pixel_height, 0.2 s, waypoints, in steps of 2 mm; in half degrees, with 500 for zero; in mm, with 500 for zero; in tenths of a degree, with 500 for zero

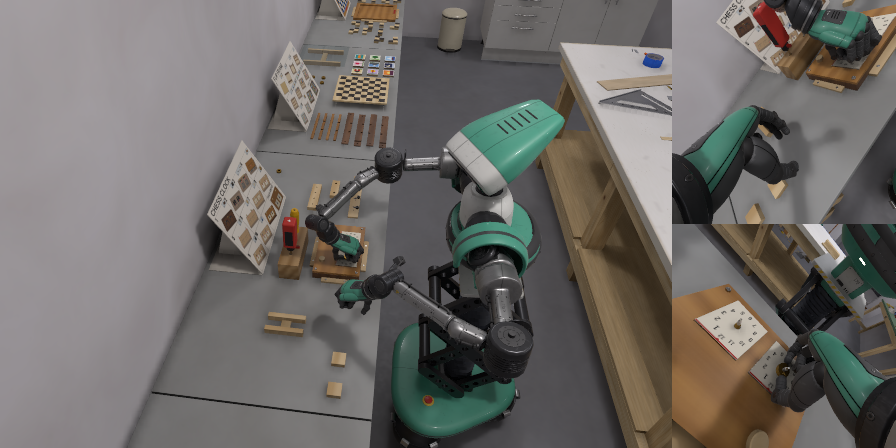R 47 1251 1168, 0 100 -1, 99 0 11, 11, tips 18 28 107, 17 65 108, 6 43 74, -10 40 66, -21 39 60. L 61 1162 898, 0 100 0, 84 0 -54, 44, tips 15 -17 124, 24 -77 125, 7 -77 125, -10 -40 66, -21 -39 59. Base. Camera 2155, 0 68 73, 100 -1 0

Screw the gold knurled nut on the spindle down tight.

R346259452501494501499t500500500i501495500m500500500r500500500l500500500 L354305497500500500499t500499500i500501500r500500500l500500500 B500500500
